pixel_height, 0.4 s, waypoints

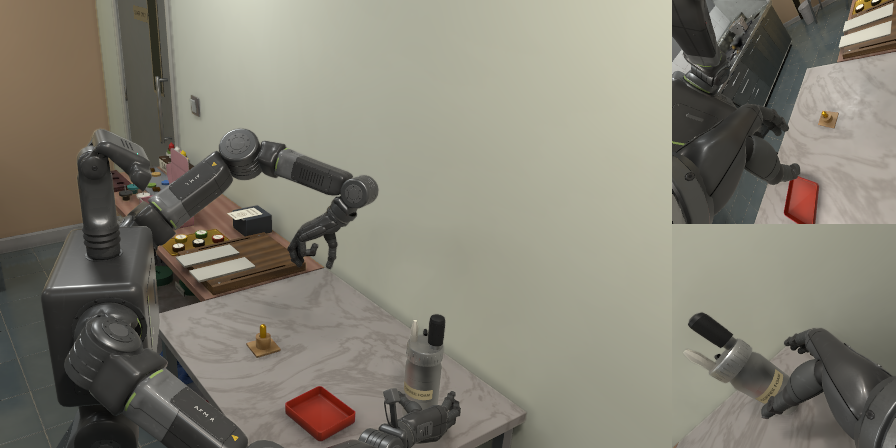R 217 901 1175, 4 17 98, 100 0 -4, 96, tips 15 -12 123, 21 106 124, 4 106 125, -13 107 122, -28 104 102. L -35 699 1419, 0 100 0, 98 0 -21, 56, tips 15 -11 124, 24 -82 126, 6 -82 125, -10 -40 66, -21 -40 60. Base. Camera 1021, 1 39 92, 100 -2 0

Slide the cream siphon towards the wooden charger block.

R421377101500501500500t500500500 L314261322500500500501t500500500i500500500m500500500r500500500l499500500 B500500500
